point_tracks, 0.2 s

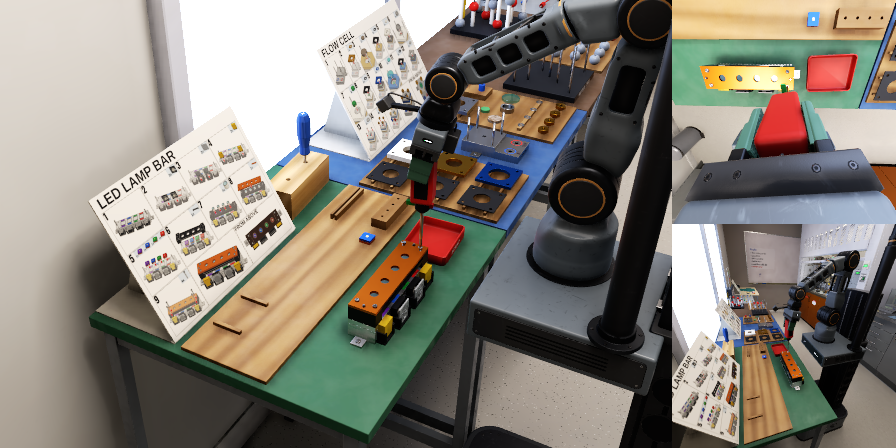R 158 -103 1519, -18 77 61, 31 -54 78, 42. Base. Camera 1029, 0 -83 -56
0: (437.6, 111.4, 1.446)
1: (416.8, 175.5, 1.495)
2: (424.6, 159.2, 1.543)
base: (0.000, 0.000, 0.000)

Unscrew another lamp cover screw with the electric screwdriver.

0: (437.5, 112.3, 1.448)
1: (417.4, 175.1, 1.500)
2: (423.9, 161.4, 1.541)
